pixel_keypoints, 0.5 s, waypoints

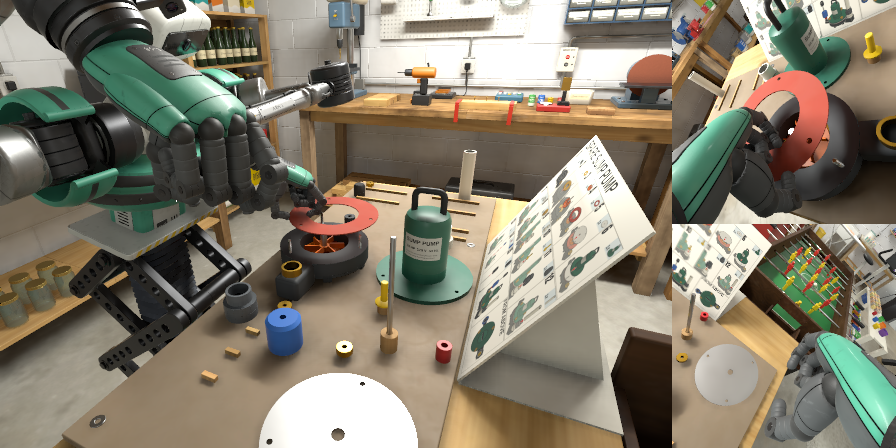R -98 -9 322, 2 90 44, 94 13 -31, 25, tips 16 19 106, 17 75 107, 6 43 74, -10 40 66, -21 39 60. L -76 -9 783, 5 89 45, -99 11 -10, 19, tips 17 -23 106, 17 -70 108, 6 -44 69, -10 -41 61, -22 -40 55. Base. Camera 1254, -3 -90 -43

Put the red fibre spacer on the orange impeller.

R359253501360477503410487498t500501500i500500500m500500500r500500500l500500500 L445421494446505496458503492t500498499i501504499m500500500r500500500l500500500 B500500500
